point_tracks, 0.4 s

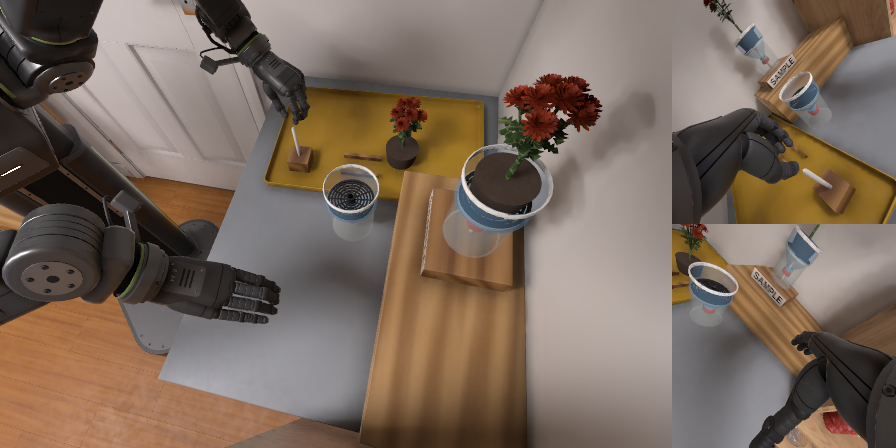R -148 93 472, 5 42 91, 100 5 -8, 81, tips 13 -28 92, 18 106 93, 3 107 94, -10 107 91, -25 103 73. L -91 -218 686, 16 54 83, -82 -39 41, 19, tips 12 -23 104, 19 -55 105, 5 -56 105, -8 -34 55, -18 -33 49. Base. Camera 680, -6 -45 -89
0: (190.1, 263.3, 0.364)
1: (192.9, 288.1, 0.476)
2: (263.5, 293.1, 0.468)
3: (0.013, -0.028, 0.092)
4: (0.018, 0.106, 0.093)
5: (0.003, 0.107, 0.094)
6: (-0.010, 0.107, 0.091)
7: (-0.025, 0.103, 0.073)
10: (270.9, 58.6, 0.587)
11: (282.3, 111.9, 0.694)
12: (297.4, 117.0, 0.678)
13: (0.012, -0.023, 0.104)
14: (0.019, -0.055, 0.105)
15: (0.005, -0.056, 0.105)
16: (-0.008, -0.034, 0.055)
17: (-0.018, -0.033, 0.049)
base: (0.000, 0.000, 0.000)

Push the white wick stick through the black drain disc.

0: (189.8, 264.1, 0.363)
1: (192.5, 288.8, 0.476)
2: (263.2, 293.8, 0.468)
3: (0.012, -0.028, 0.092)
4: (0.018, 0.107, 0.093)
6: (-0.011, 0.107, 0.091)
10: (269.6, 60.3, 0.594)
11: (281.0, 112.7, 0.702)
12: (296.0, 117.9, 0.686)
13: (0.012, -0.023, 0.105)
14: (0.020, -0.055, 0.105)
15: (0.005, -0.055, 0.105)
